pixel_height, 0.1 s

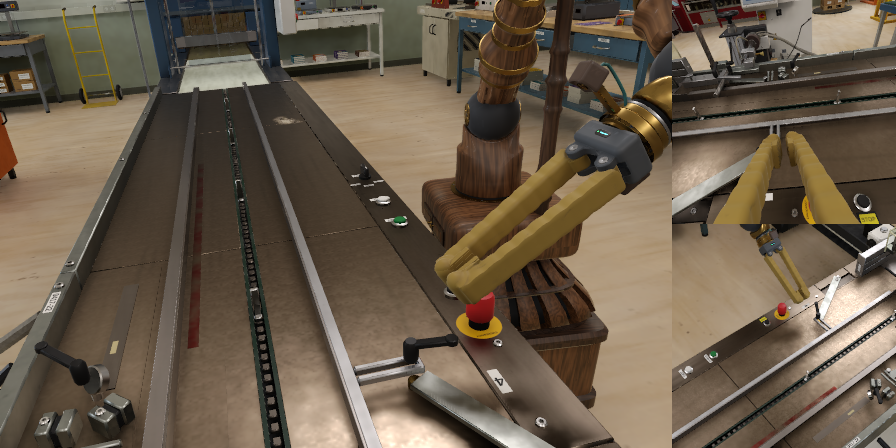R 118 302 473, -79 57 -21, -26 0 97, 7. Camera 412, -3 44 90, 100 7 0

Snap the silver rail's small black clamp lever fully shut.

R475246138500497500536
